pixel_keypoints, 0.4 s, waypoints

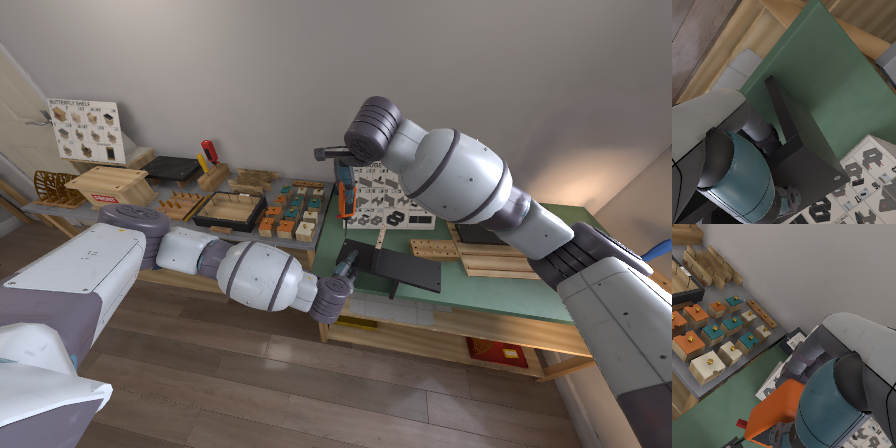R 25 -93 638, 1 69 72, -18 -71 68, 35, tips 15 29 153, 29 83 154, 6 86 155. L 62 119 772, 45 -63 63, 0 -71 -71, 10, tips 22 -41 153, 30 -71 154, 6 -72 154. Base. Camera 755, 0 -71 -71

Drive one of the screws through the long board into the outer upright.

R510389492510454501507441486t503540486i501477492m501485495 L502593499517548504517553495t501488496i500510496m500505498 B500500500
